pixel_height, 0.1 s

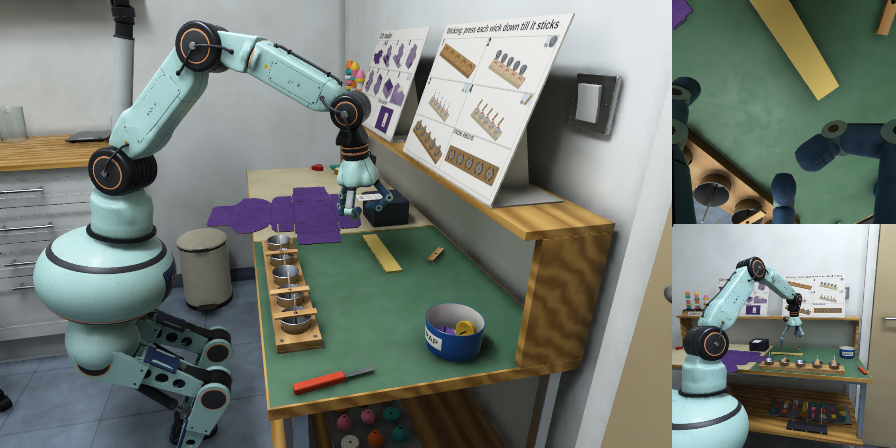R 58 380 963, 11 99 3, 58 -4 -81, 64, tips 0 -82 146, 16 9 108, -17 9 109. Base. Camera 503, 0 38 93, 100 1 0

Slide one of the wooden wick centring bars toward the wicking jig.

R369223108505537499499t500500500i500500500m500500500 B500500500
